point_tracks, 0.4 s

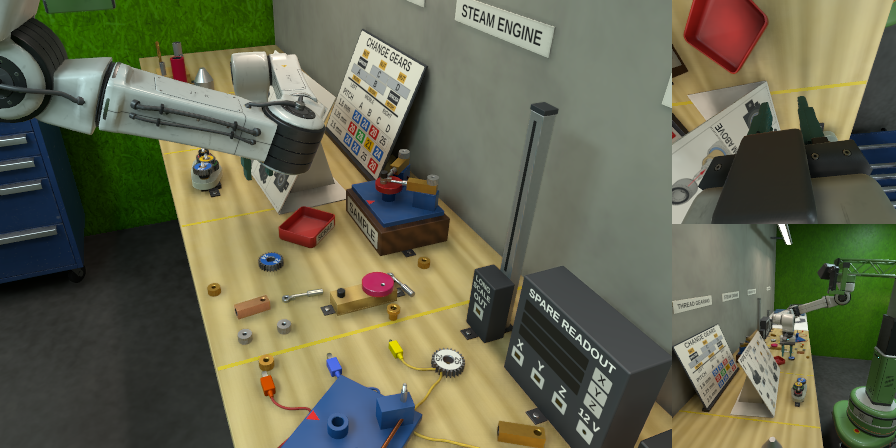R -173 -118 1231, 1 84 54, -91 22 -34, 39. Base. Camera 683, 0 -84 -54
0: (252.7, 119.4, 1.166)
1: (269.9, 167.7, 1.241)
2: (244.7, 172.7, 1.221)
base: (0.000, 0.000, 0.000)

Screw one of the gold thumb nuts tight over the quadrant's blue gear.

0: (287.8, 131.0, 1.113)
1: (303.1, 180.5, 1.189)
2: (277.9, 186.5, 1.166)
